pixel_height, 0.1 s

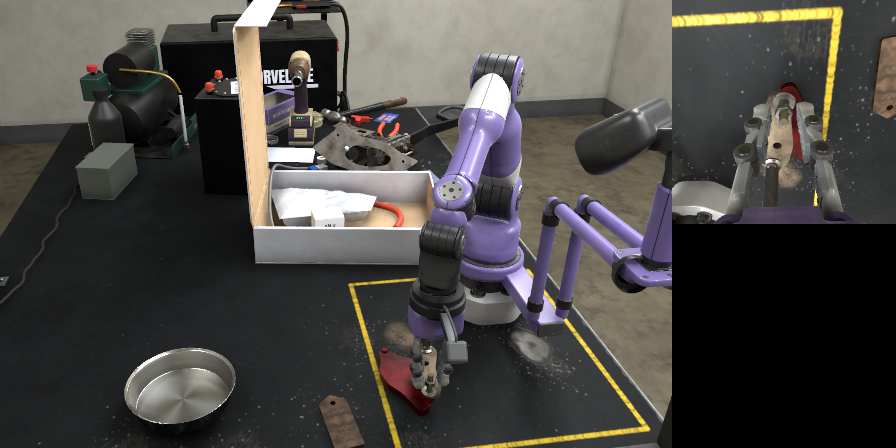R 125 585 654, 0 100 0, -99 0 -15, 21. Camera 658, 0 48 88, 100 0 0

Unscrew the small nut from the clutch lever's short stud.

R430374073500531501489
